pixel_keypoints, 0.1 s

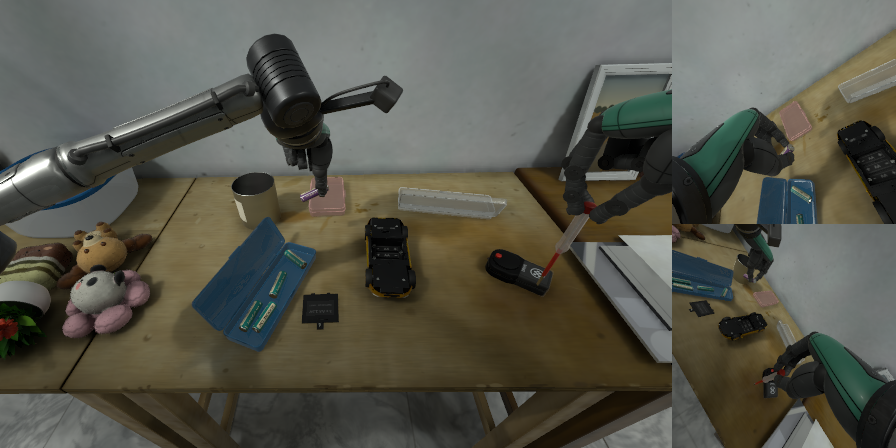R 261 -19 301, 4 73 68, -46 -59 66, 3, tips 15 38 124, 24 55 125, 7 57 125, -10 43 56, -22 42 51. L -23 -65 489, 7 72 69, 3 69 -73, 1, tips 15 -36 125, 16 -60 125, 7 -45 64, -10 -42 57, -22 -41 52. Base. Head 5 25. Camera 417, -2 -75 -67

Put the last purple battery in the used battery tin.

R842284500764478505745463495t502511496i498494498m499495498r500500500l501499501 L451326545465433540465426532t501493498i501505499m500500500r500500500l501501500 B500500500 E499500
